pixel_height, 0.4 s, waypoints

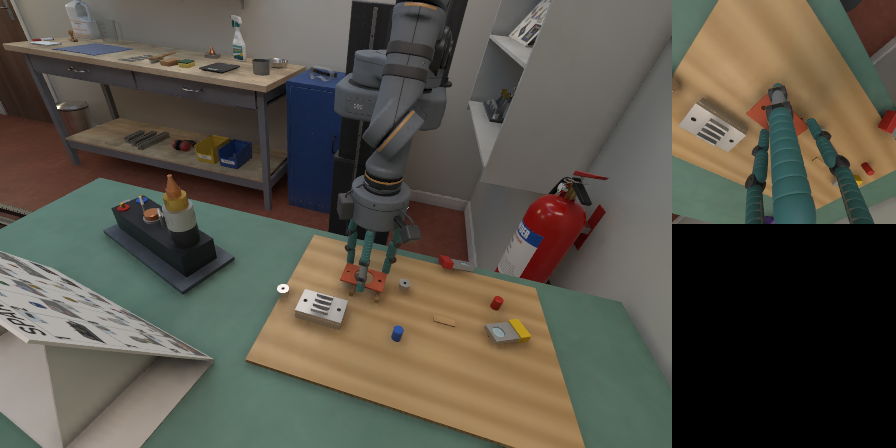R 98 460 463, 0 100 0, 30 0 95, 73. Base. Camera 507, 5 60 80, 100 -8 0

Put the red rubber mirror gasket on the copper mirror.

R314213125500510500498 B500500500
